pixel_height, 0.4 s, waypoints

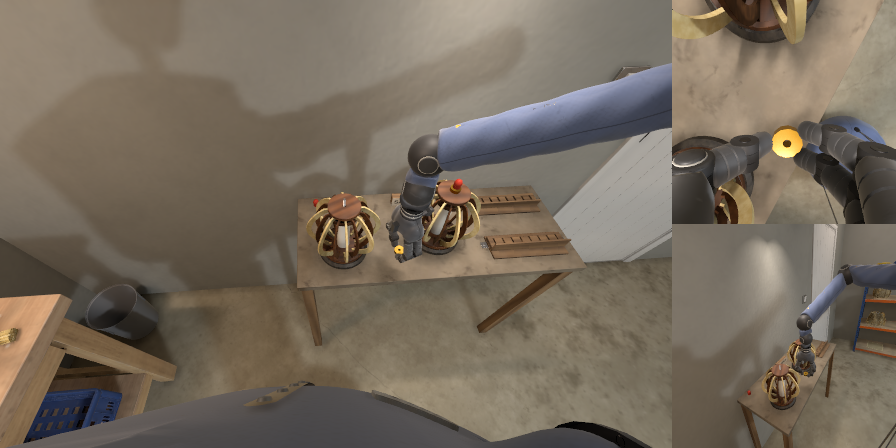R 196 753 472, 0 100 1, 42 1 -91, 22, tips 0 -22 176, 15 23 178, -15 21 178. Base. Head 8 53. Camera 865, 0 80 60, 100 0 0

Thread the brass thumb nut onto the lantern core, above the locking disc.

R395232182499423499485t500505498i500494498m500495498 B500500500
